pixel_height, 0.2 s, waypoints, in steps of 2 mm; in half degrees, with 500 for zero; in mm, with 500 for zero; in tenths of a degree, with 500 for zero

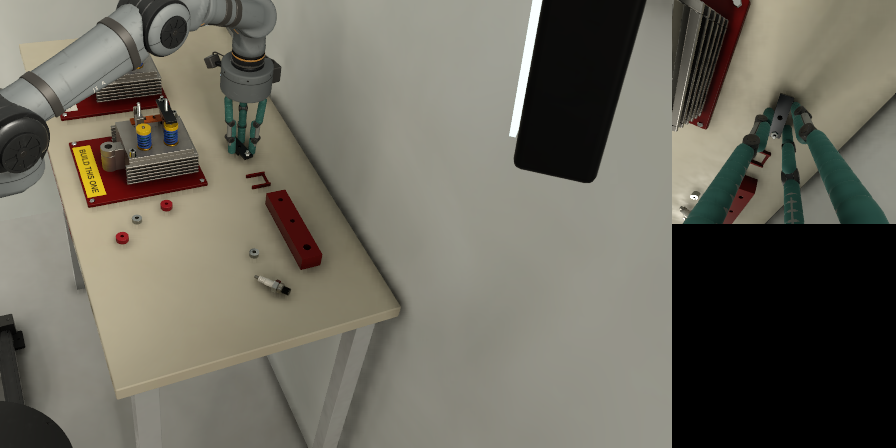R -59 941 1159, 0 100 0, -13 0 99, 32. Base. Camera 1808, 10 70 71, 99 -15 0

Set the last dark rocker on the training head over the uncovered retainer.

R241142435500500500494 B500500500
